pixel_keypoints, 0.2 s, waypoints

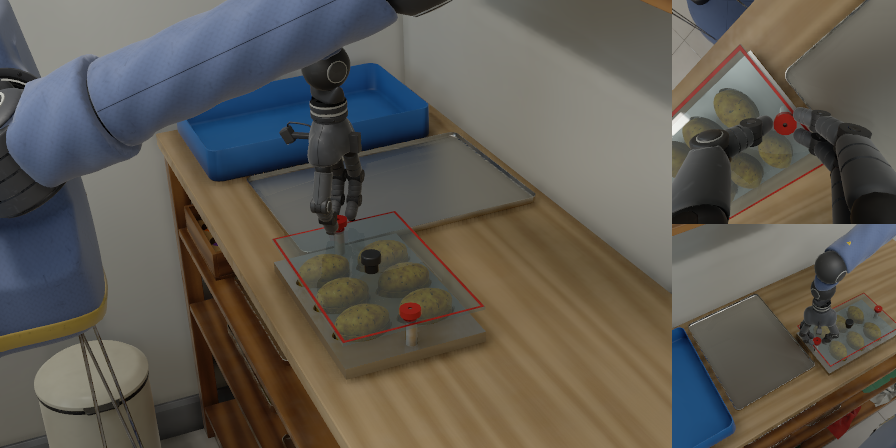R 1 -15 1865, 7 88 48, 37 -47 80, 26, tips 0 -26 176, 15 21 178, -15 24 177. Base. Camera 958, -6 -88 -47

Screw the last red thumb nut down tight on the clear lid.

R496388500501497497500474503t500497499i500507499m500504500 B500500500
